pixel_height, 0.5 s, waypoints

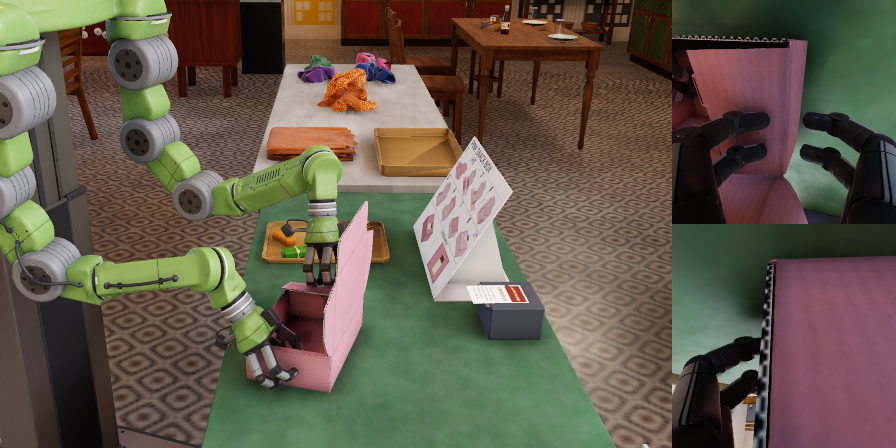R -74 780 1129, 59 79 -17, 27 0 96, 5, tips 18 -11 129, 18 10 128, -18 10 128, -18 -11 129. L -16 717 1363, 5 94 -33, 26 31 91, 28, tips 18 24 131, 18 -20 128, -18 -24 131, -18 24 131. Base. Camera 797, 0 39 92, 100 -1 0

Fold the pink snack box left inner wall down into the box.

R291382005500500498495t500505498i500496498m500494497r500508497 L324300055507495479507t500500500i500493504m500500500r500500500 B500500500
